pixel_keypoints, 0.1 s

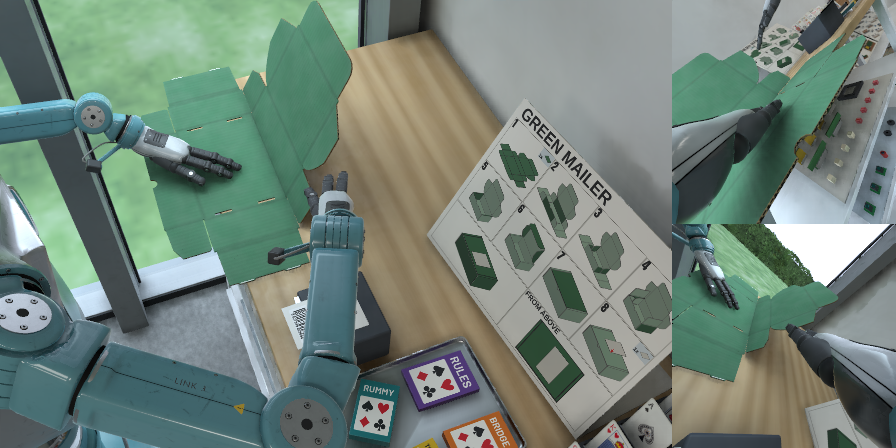R -4 23 1222, 2 48 88, 6 -88 47, 29, tips 55 104 75, 27 143 97, 5 154 102. L -281 -78 1494, 31 61 73, -94 9 33, 29, tips 56 -104 74, 26 -142 98, 4 -153 103. Base. Camera 1908, -1 -62 -79

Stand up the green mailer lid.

R490474515491552513493515512t500500500i500500500m501499500 L325365486341431487360429491t500500500i500503504m501517515 B500500500
